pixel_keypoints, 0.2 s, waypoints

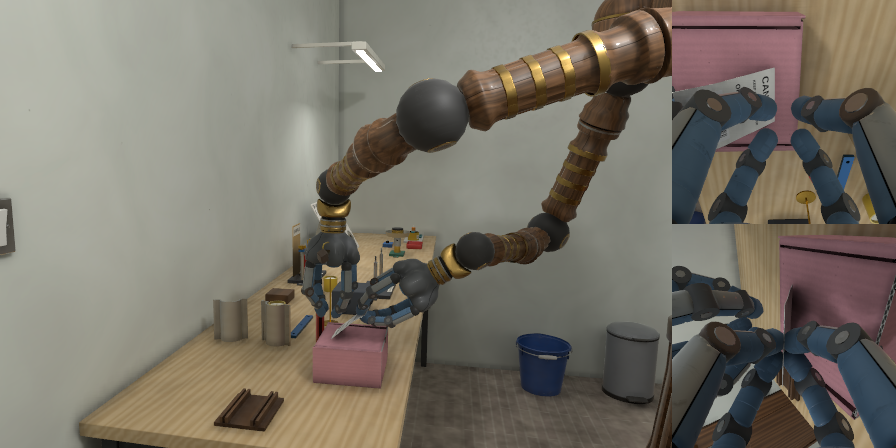R 67 202 1204, -83 51 24, 24 70 -67, 4, tips 0 -12 177, 12 0 177, 0 11 177, -13 0 176. L -14 194 1220, -4 99 15, -82 5 -57, 26, tips 0 23 179, 23 0 179, 0 -22 179, -23 0 179. Base. Camera 514, 0 -99 -14

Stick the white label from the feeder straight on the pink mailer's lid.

R574601501528635499531643503t500503498i496500498m500495497r504500498 L500559500491636502504632499t500500500i500500500m500499500r499499500 B500500500
